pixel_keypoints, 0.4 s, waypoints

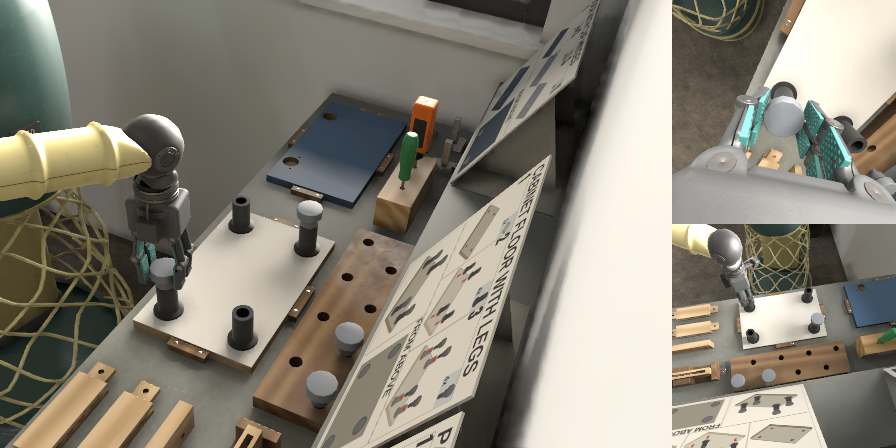R -272 70 1110, -8 77 63, 98 17 -8, 45. Camera 894, 9 -77 -63

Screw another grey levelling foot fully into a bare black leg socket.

R323483505313565505346575504
